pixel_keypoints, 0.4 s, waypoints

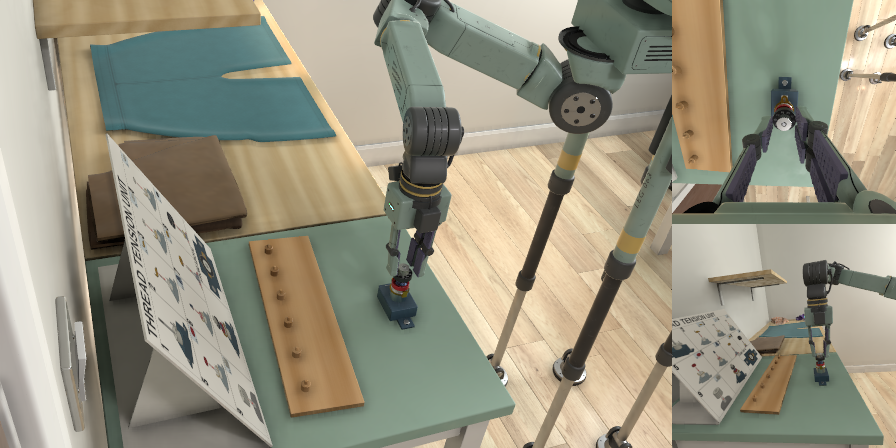R 111 61 1183, -9 77 63, 93 -15 33, 29. Camera 885, 9 -77 -63

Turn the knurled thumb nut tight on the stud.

R588391513562502475586500484
